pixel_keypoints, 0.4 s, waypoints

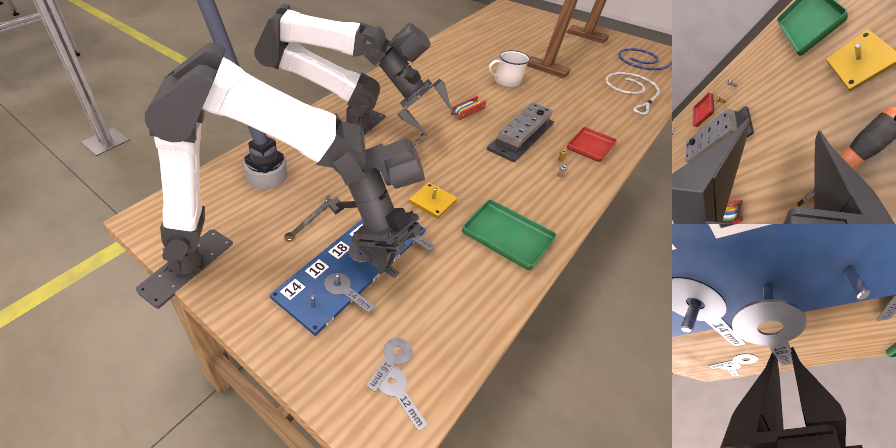R 87 74 825, 39 85 35, 67 -53 52, 17. L 240 -243 1050, 64 76 11, -75 58 32, 75. Camera 706, 0 -69 -72

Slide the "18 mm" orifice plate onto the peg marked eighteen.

R519481513539568515548556509
